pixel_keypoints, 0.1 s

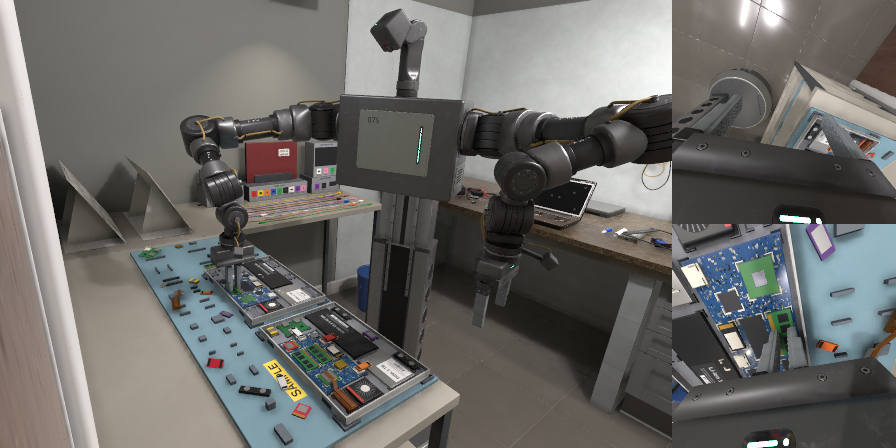R -293 174 1105, -6 95 31, -79 14 -59, 12. L 322 179 808, -5 95 31, -67 20 -71, 110. Base. Camera 570, 5 -95 -32

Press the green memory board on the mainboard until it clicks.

R396531500403587500392591500 L661547497638644497662611497 B500500500
